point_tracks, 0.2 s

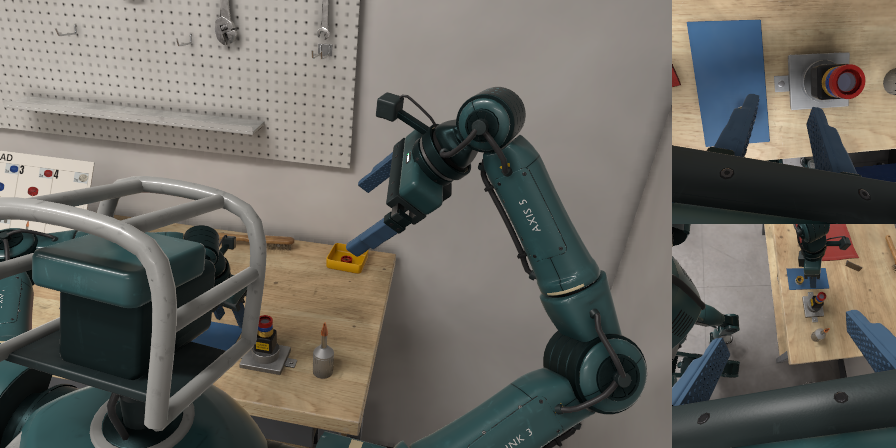R 37 -15 728, -63 47 62, 15 -70 70, 110. L -213 188 1123, 12 70 70, 89 24 -39, 46. Base. Camera 811, 4 -89 -46
0: (430.1, 162.4, 0.655)
1: (356.6, 248.1, 0.683)
2: (368.4, 179.7, 0.774)
10: (213.7, 278.1, 1.039)
11: (243.4, 320.9, 1.110)
12: (216.6, 310.9, 1.136)
base: (0.000, 0.000, 0.000)

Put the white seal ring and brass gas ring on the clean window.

0: (430.3, 162.4, 0.655)
1: (356.8, 248.2, 0.683)
2: (368.6, 179.8, 0.774)
10: (195.9, 292.1, 1.045)
11: (225.7, 333.3, 1.117)
12: (198.2, 324.3, 1.140)
